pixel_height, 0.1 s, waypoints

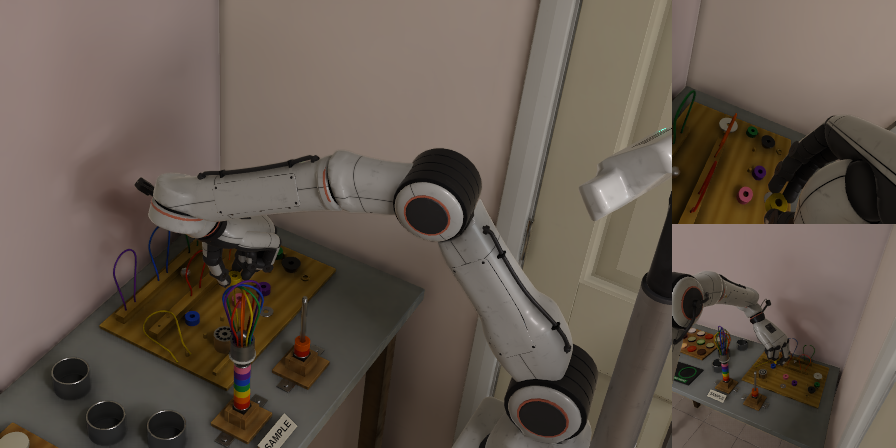R -101 1274 1429, -4 100 8, 71 -3 70, 17, tips 21 48 176, 34 87 178, 9 87 178, -14 58 83, -30 58 75. Base. Camera 1395, 4 63 78, 100 -6 0

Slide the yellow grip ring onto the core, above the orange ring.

R249272160499526499486t501512497i499495498m500494498r499501497l500501497 B500500500
